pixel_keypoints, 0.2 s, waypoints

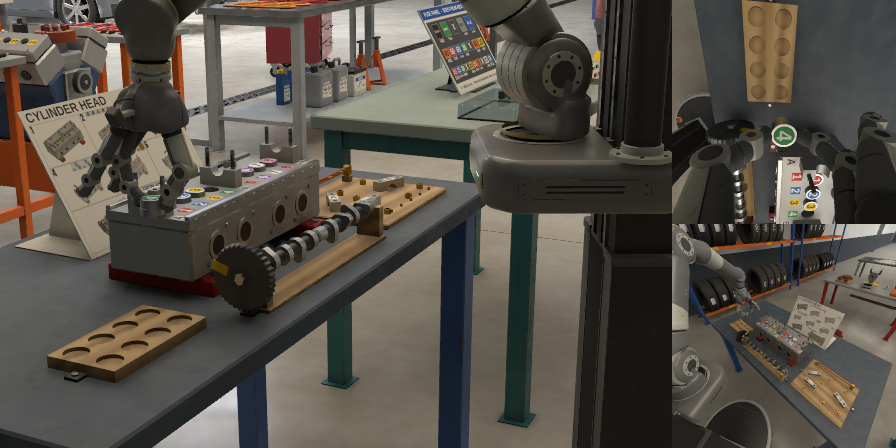R -280 -44 1600, -4 95 31, -89 -18 43, 27, tips 0 -27 175, 30 106 172, 0 24 177, -30 95 176. Base. Camera 614, -1 -96 -29

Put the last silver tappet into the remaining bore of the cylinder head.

R326300526336416528319412524t500536483i500502499m500449470r500499500 B500500500
